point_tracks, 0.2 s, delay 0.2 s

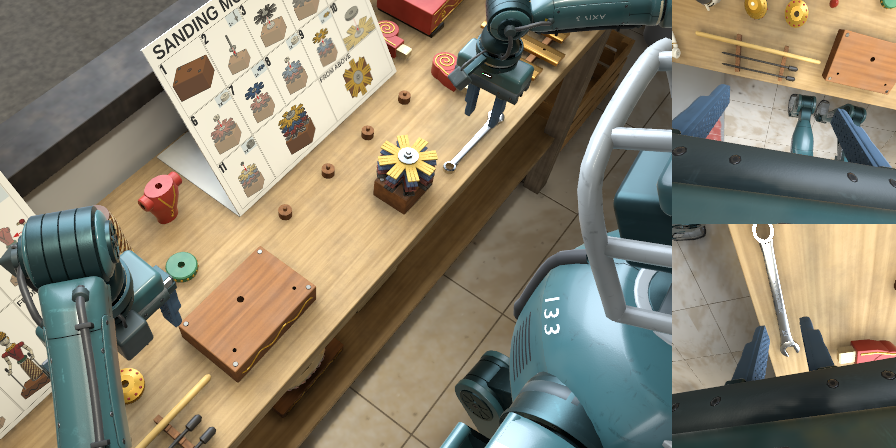R 244 -184 1202, -1 56 83, -80 -50 33, 34. L -214 136 745, -2 56 83, 63 -64 44, 110. Base. Camera 952, 2 -56 -83
0: (495.4, 58.4, 1.102)
1: (495.7, 119.6, 1.193)
2: (467.4, 105.0, 1.210)
10: (97.6, 300.1, 0.646)
11: (173.4, 310.8, 0.774)
12: (77.9, 401.3, 0.717)
base: (0.000, 0.000, 0.000)

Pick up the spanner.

0: (504.0, 60.4, 1.126)
1: (502.8, 120.5, 1.216)
2: (475.9, 105.1, 1.235)
10: (97.6, 300.2, 0.646)
11: (173.4, 311.0, 0.774)
12: (77.8, 401.5, 0.717)
